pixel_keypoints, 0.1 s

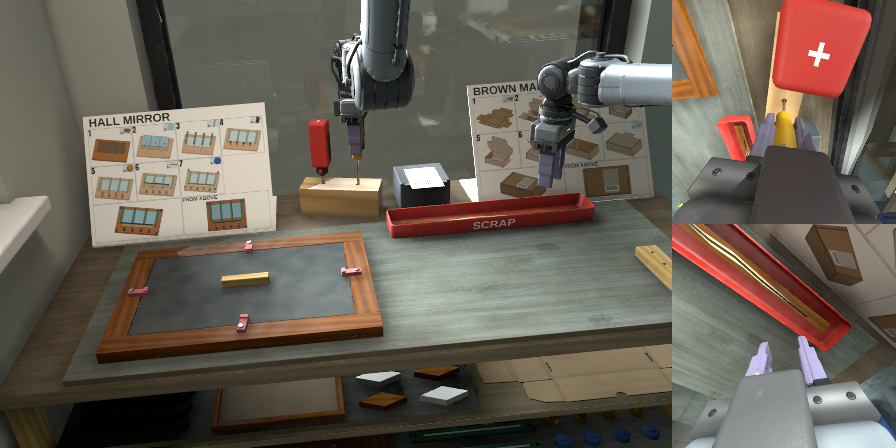R 449 -99 1281, 6 88 47, 63 -40 67, 40. L 49 -178 1413, 6 88 47, 21 -47 86, 27. Base. Camera 671, -6 -88 -47

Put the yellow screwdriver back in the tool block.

R717347500 L517325509522397501520402517 B500500500
